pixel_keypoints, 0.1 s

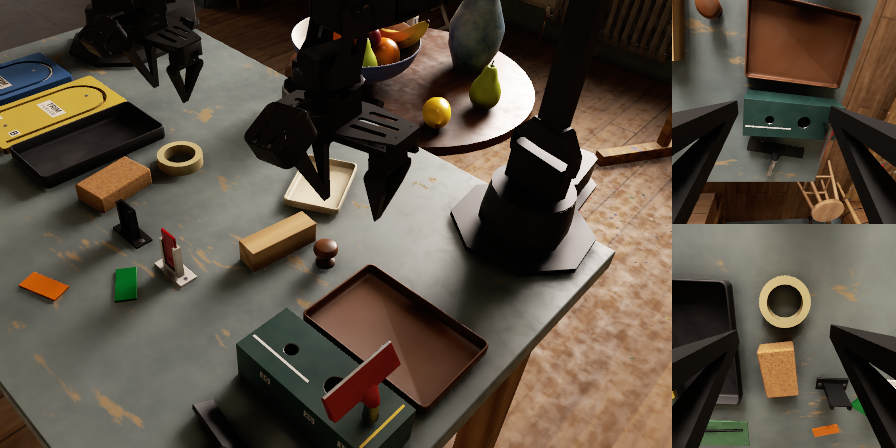R -258 -208 985, -2 73 68, 79 43 -44, 66. L 14 -24 675, 6 80 60, 78 34 -52, 66. Camera 641, 5 -76 -65

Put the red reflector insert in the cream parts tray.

R319186500314283500351311500 L500310510538486507474448506
